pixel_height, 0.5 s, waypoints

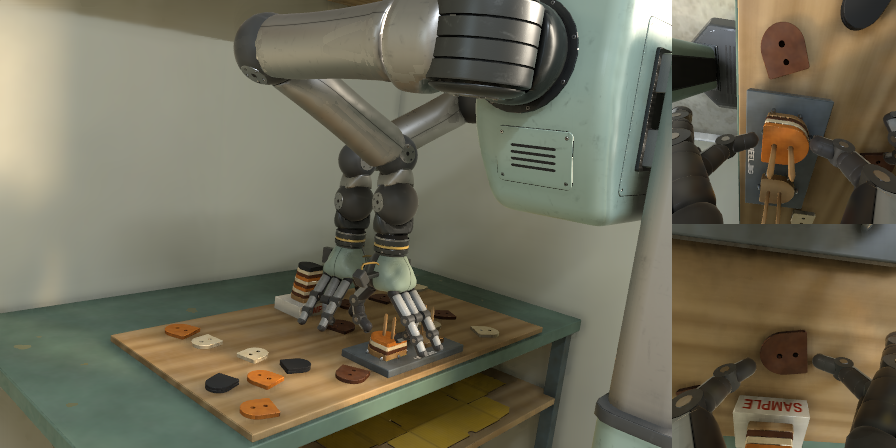R 53 409 1197, 0 100 0, -57 0 -82, 58, tips 0 -39 136, 23 102 129, 0 37 137, -23 102 129. L 119 381 1038, 2 100 -2, -74 3 67, 52, tips 0 36 132, 23 -97 134, 0 -34 133, -23 -96 134. Base. Camera 444, 2 18 98, 100 -10 0

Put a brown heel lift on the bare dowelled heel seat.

R341316035500500500499t500500500i500499501m500499500r500499501 L353362036502461501501t500500499i500494496m500500500r500494495 B500500500
